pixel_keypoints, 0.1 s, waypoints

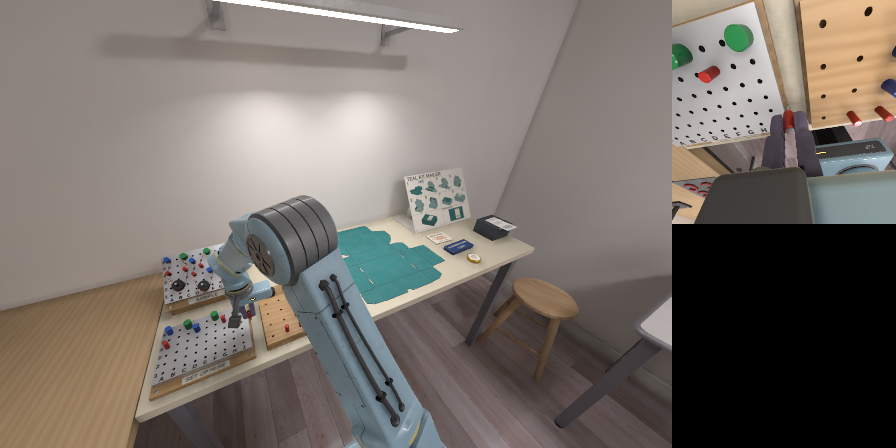R -257 258 646, 0 86 50, 91 -21 36, 10. Camera 610, 0 -87 -50

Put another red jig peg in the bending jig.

R363597464372646469380641464
